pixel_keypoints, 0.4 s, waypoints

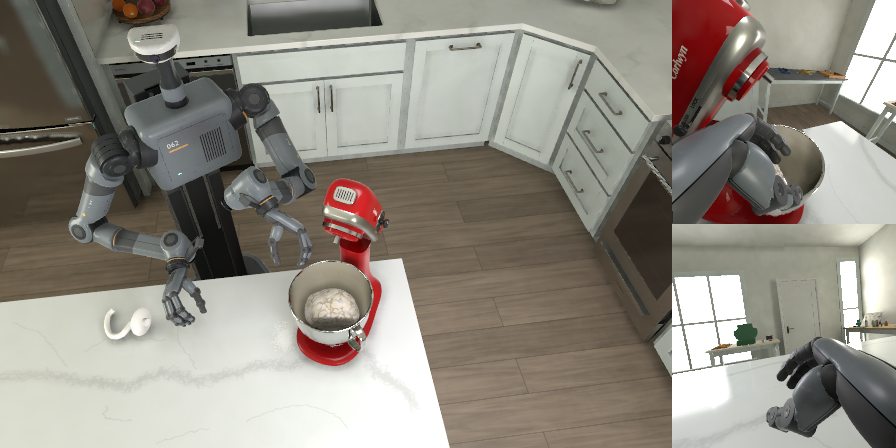R -384 245 1398, 59 80 4, -43 36 -83, 36, tips 17 21 124, 26 73 124, 6 73 125, -15 74 121. L -120 93 1306, -3 100 7, -100 -3 6, 40, tips 17 -18 123, 26 -75 125, 6 -75 125, -15 -76 121. Base. Camera 2255, -2 -65 -76

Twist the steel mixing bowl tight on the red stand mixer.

R333579500367623502352640498t500499499i500500500m500500500r500500500 L454528539441594539466596538t500500500i500501500m500500500r500500500
